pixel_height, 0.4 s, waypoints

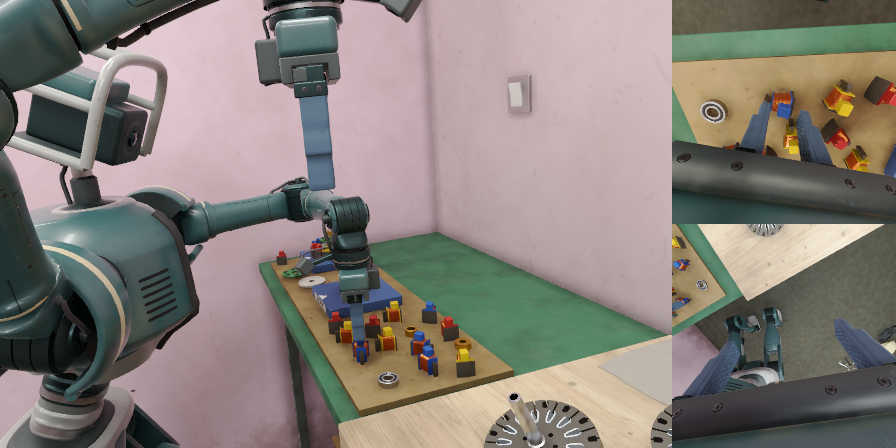R -19 55 469, 0 100 0, 3 0 -100, 110. L 1 396 849, 0 100 0, -1 0 100, 31. Base. Camera 465, -2 23 97, 100 10 0

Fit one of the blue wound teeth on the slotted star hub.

R320166410 L359335055500499500500 B500500500
